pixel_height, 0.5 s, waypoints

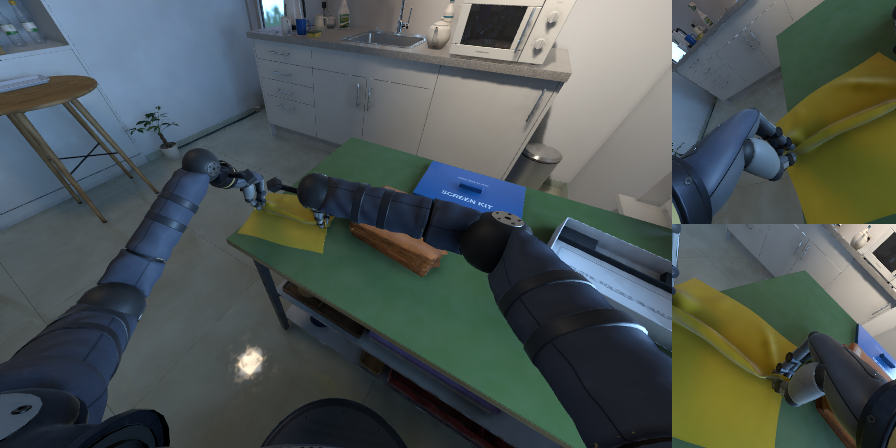R -36 485 479, -6 100 4, 28 -2 96, 0, tips 16 30 123, 23 43 123, 6 42 123, -10 40 61, -21 40 55. L -228 480 545, 7 100 0, -33 2 -94, 0, tips 18 -33 123, 23 -46 124, 5 -41 122, -10 -42 56, -22 -42 51. Base. Camera 502, 0 72 69, 100 0 0

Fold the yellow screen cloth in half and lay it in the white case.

R322214036t503532487i494488494m498490493r500501496l500501497 L258199037t501471487i494514492m499509494r500500500l501501501 B500500500
